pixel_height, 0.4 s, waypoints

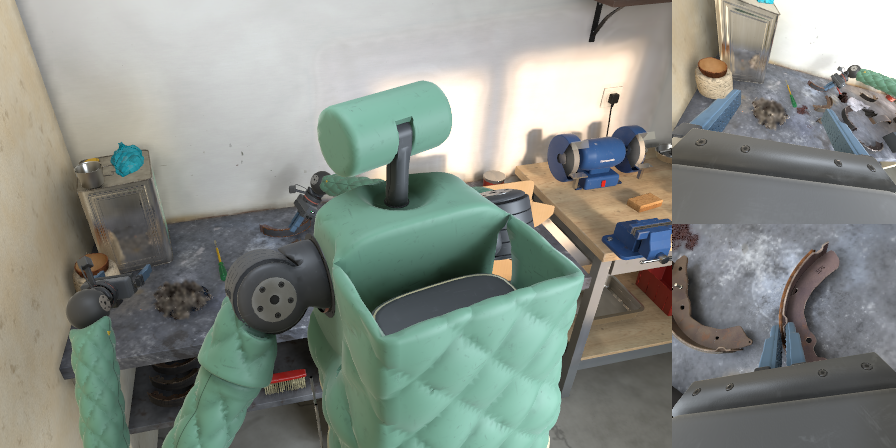R -207 1171 1693, -58 78 -24, -38 1 93, 7. L -565 860 1064, -1 30 95, 99 -11 4, 110. Base. Camera 1209, -2 57 82, 100 4 0

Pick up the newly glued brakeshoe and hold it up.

R291206132505494498493 L154248370494528490432 B500500500
